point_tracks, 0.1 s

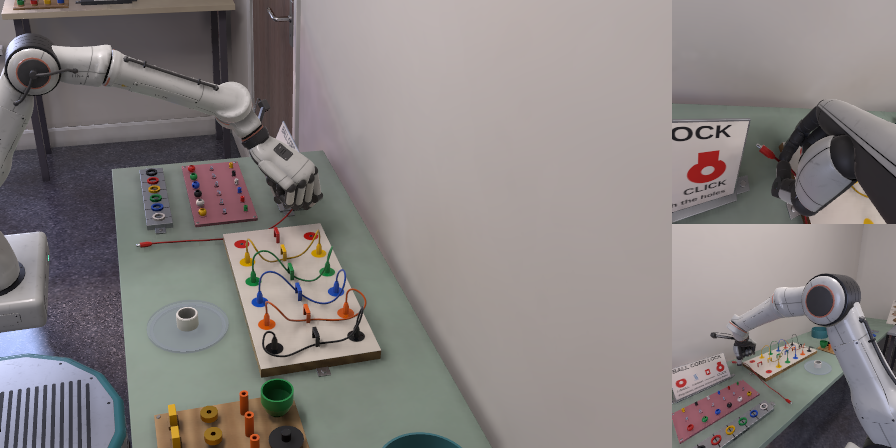R -95 -36 1846, 1 79 61, 91 24 -33, 0, tips 24 57 155, 27 75 157, 9 62 92, -14 58 82, -30 58 75. Base. Camera 1002, 4 -85 -53
0: (292.6, 165.0, 1.773)
1: (291.1, 206.5, 1.849)
2: (298.7, 208.5, 1.843)
3: (0.024, 0.057, 0.155)
4: (0.027, 0.075, 0.157)
5: (0.009, 0.062, 0.092)
6: (-0.014, 0.058, 0.082)
7: (-0.030, 0.058, 0.075)
base: (0.000, 0.000, 0.000)

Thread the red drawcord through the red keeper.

0: (280.3, 163.4, 1.744)
1: (279.9, 205.7, 1.820)
2: (286.8, 208.4, 1.811)
3: (0.026, 0.063, 0.151)
4: (0.028, 0.068, 0.153)
5: (0.009, 0.063, 0.090)
6: (-0.015, 0.059, 0.080)
7: (-0.030, 0.059, 0.073)
